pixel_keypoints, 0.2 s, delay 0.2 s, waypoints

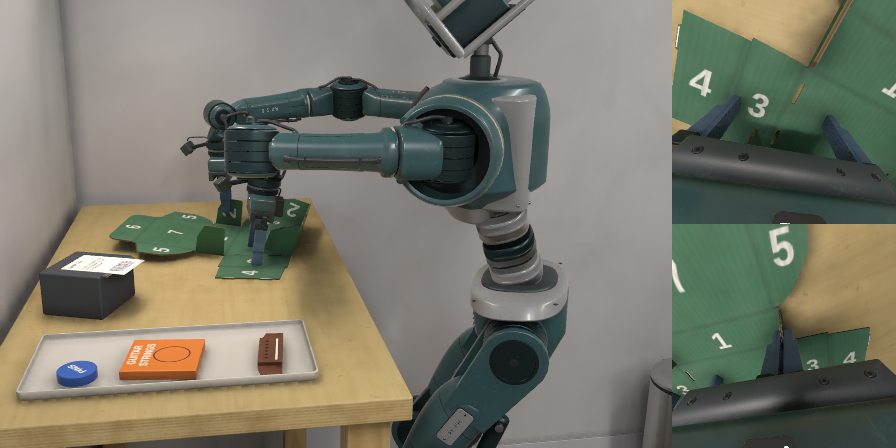R -248 -40 1817, 3 95 30, 5 -30 95, 2. L -164 52 1620, -14 96 25, -16 -27 95, 109. Base. Camera 512, 0 -96 -27

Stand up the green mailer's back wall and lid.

R409392497403471495405466499 L426466503418536504421566501 B499500500
